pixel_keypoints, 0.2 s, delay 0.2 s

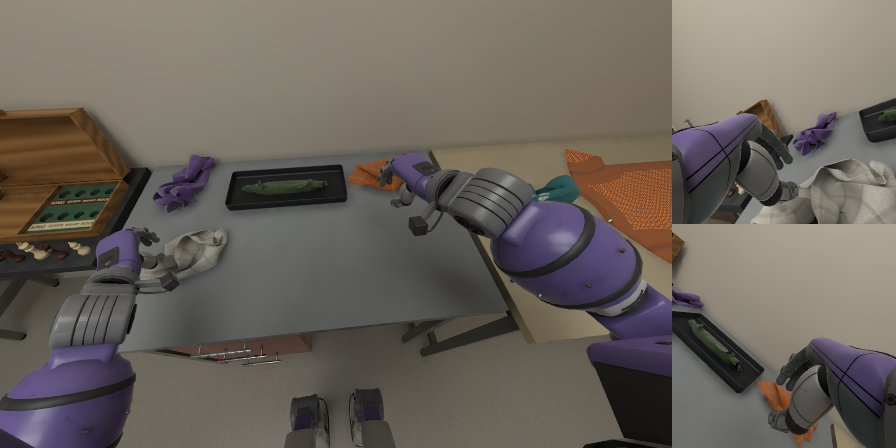R 119 -71 489, -13 24 96, -31 -93 19, 34, tips 15 22 124, 24 71 126, 6 71 125, -10 41 66. L -404 56 500, -19 11 98, 51 86 0, 24, tips 15 -27 125, 24 -66 125, 7 -67 125, -10 -40 67. Base. Head -5 55. Camera 1342, 0 -58 -82

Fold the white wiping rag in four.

R579409500557465501550436499t500500500i500500500m500501501r500500500 L288565534331555534318527515t500500500i500500500m500500500r500500499 B500500500
